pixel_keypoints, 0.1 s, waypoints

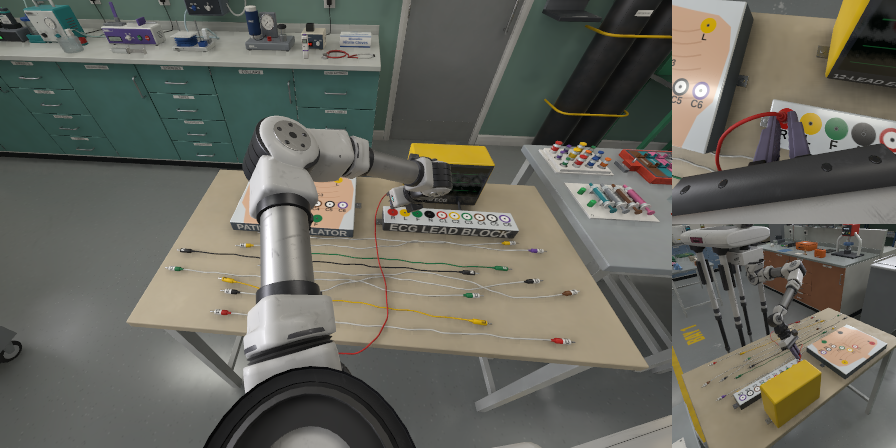R 182 -62 816, -16 16 97, 95 -24 20, 11. Base. Camera 1468, 0 -68 -74

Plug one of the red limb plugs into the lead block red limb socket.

R574460525555475523561474520 B500500500
